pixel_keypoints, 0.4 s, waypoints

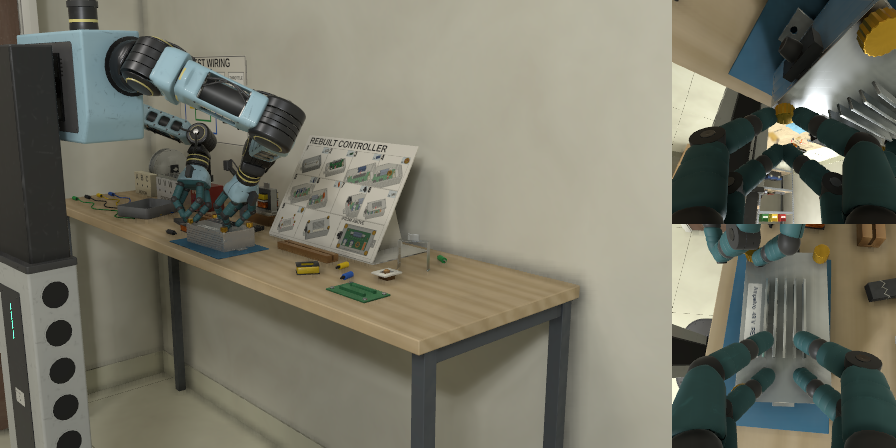R -271 -14 1902, -39 72 57, 71 -16 69, 16, tips 19 -16 131, 19 16 131, -19 16 131, -19 -16 131. L -387 -22 1952, -11 95 -29, 97 4 -23, 10, tips 20 14 129, 19 -13 130, -19 -5 130, -19 4 131. Base. Camera 461, -1 -98 -21

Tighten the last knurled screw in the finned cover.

R409443501387497499400494502t500500500i500500500m500506502r500491503 L362422500356486501349484501t499473485i502542467m500539466r500460464 B500500500
